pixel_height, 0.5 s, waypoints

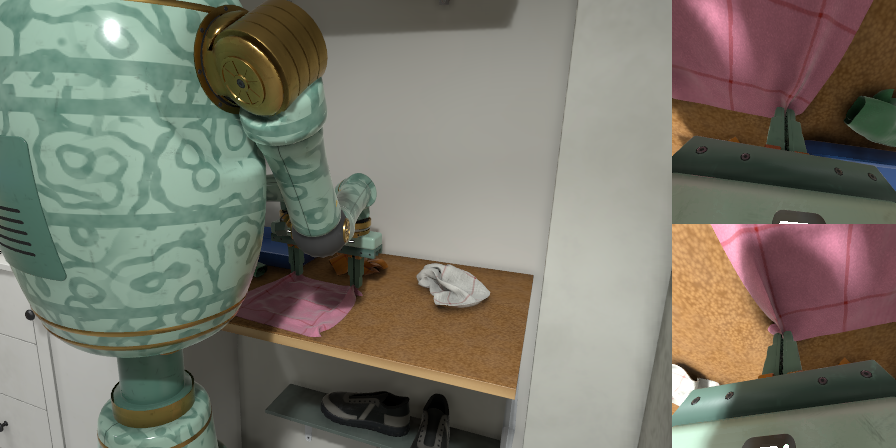R 51 411 1064, 3 100 6, -87 0 49, 2. L -92 412 1142, 3 100 6, -87 0 49, 2. Base. Camera 440, 0 25 97, 100 -1 0

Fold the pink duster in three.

R349271062520500489501 L289259062520500489501 B500500500
